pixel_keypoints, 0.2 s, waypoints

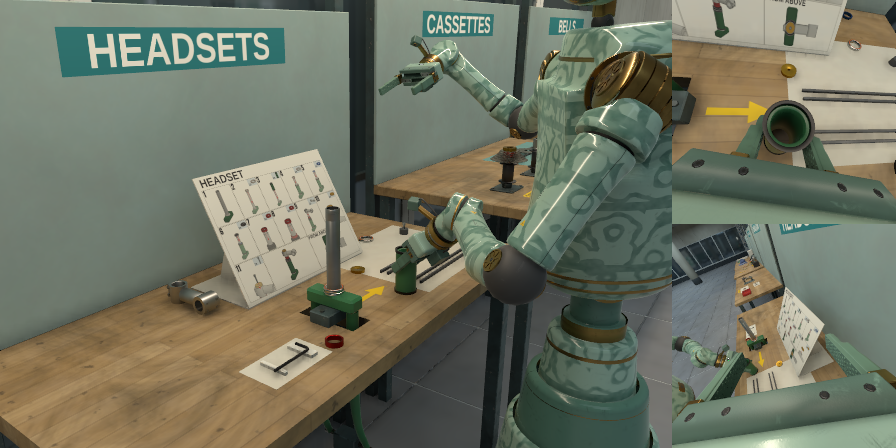R 168 -357 1558, -69 55 -47, -64 -16 75, 110. L 156 90 1309, -46 52 72, 76 -20 62, 46. Base. Camera 1349, -1 -95 -30

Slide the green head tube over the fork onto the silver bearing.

R586273497576299496540297494 L599518500577554498560563502 B500500500
